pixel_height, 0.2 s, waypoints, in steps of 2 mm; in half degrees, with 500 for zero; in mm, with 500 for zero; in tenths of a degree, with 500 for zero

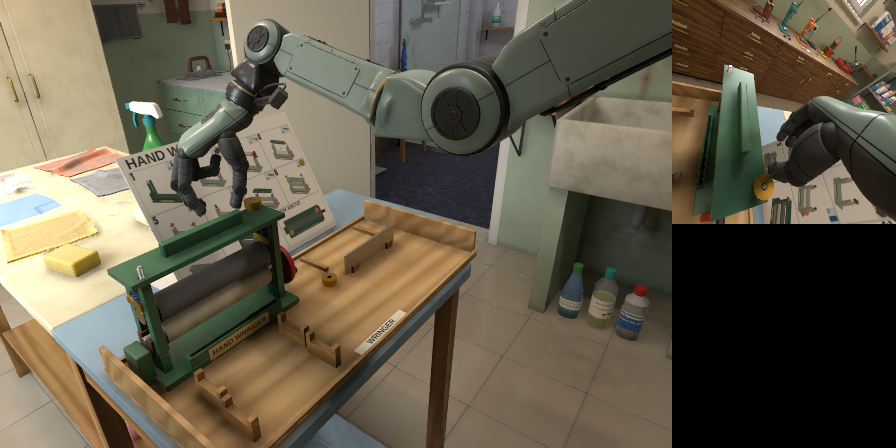R -213 295 696, 1 100 0, -97 1 -25, 39, tips 22 27 149, 31 85 150, 8 85 150, -14 48 80. Base. Camera 1282, -2 45 89, 100 4 0

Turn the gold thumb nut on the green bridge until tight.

R234192494500500501497t498502500i500501500m500500500r500500500 B500500500
